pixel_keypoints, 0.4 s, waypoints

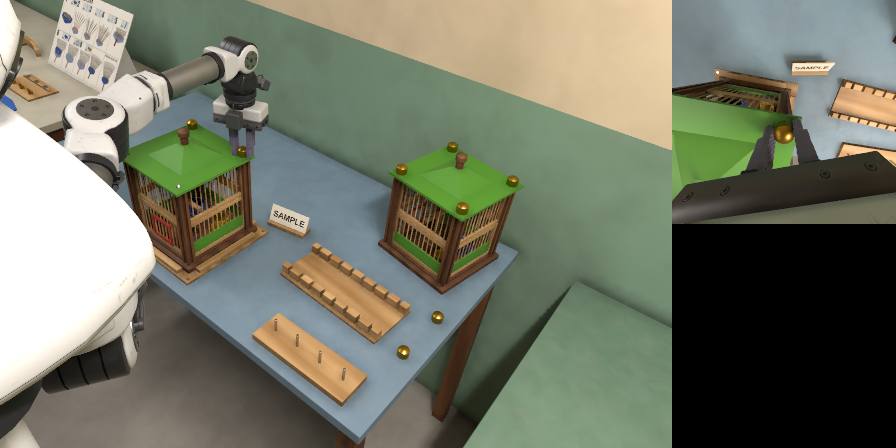R -213 -168 1211, -7 78 63, 96 22 -17, 25. Base. Camera 889, 7 -78 -63

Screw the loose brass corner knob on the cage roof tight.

R404318501404384508409396494
